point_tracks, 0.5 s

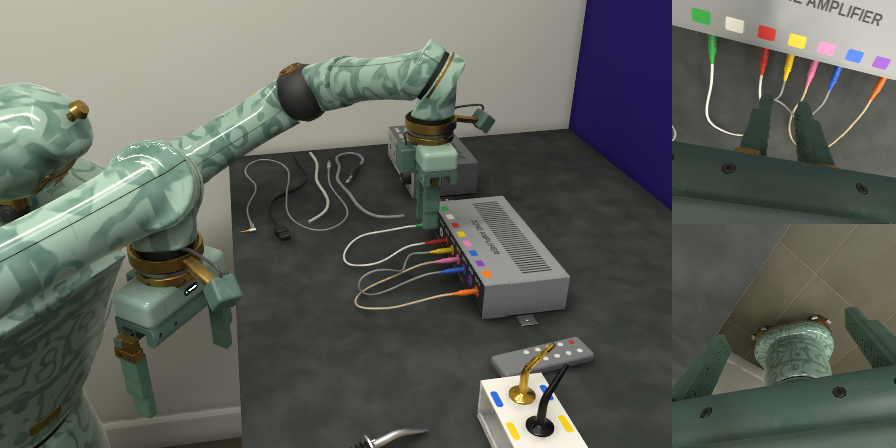R -156 150 717, 2 88 48, -50 43 -75, 110. L 133 -13 1007, 3 88 48, 16 47 -87, 22. Camera 574, -3 -88 -48
0: (168.5, 269.5, 0.660)
1: (223.3, 332.5, 0.767)
2: (140.4, 406.2, 0.668)
10: (429.0, 137.3, 0.949)
11: (429.8, 221.1, 0.988)
12: (421.9, 207.6, 1.025)

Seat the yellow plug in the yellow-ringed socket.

0: (168.6, 269.4, 0.660)
1: (223.5, 332.4, 0.767)
2: (140.6, 406.1, 0.668)
10: (412.7, 128.4, 0.939)
11: (413.7, 213.4, 0.979)
12: (406.3, 200.0, 1.015)
